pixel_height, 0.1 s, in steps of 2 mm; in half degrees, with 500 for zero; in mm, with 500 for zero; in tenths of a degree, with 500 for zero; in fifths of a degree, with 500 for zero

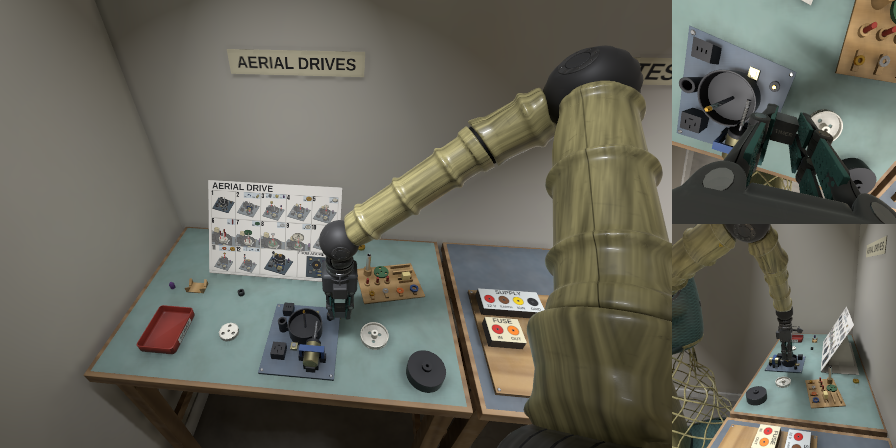R 10 703 519, 1 100 0, 100 -1 0, 27. Base. Head -28 39. Camera 1634, 0 63 77, 100 0 0

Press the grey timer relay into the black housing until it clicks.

R320319467499504501489 B500500500
